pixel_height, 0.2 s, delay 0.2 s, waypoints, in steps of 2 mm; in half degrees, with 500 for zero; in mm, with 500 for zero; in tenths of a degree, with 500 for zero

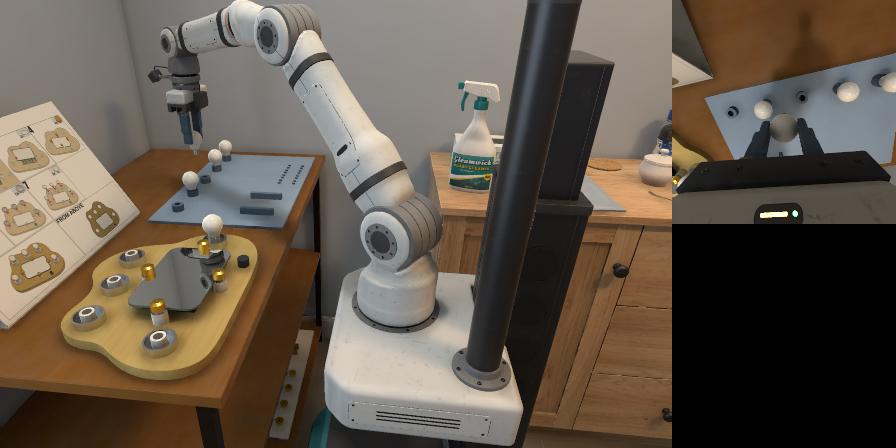R -362 332 1120, -1 100 -1, 24 1 97, 38. Base. Camera 1261, 0 46 89, 100 0 0

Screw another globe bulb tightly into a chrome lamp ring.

R178151465500416500491 B500500500
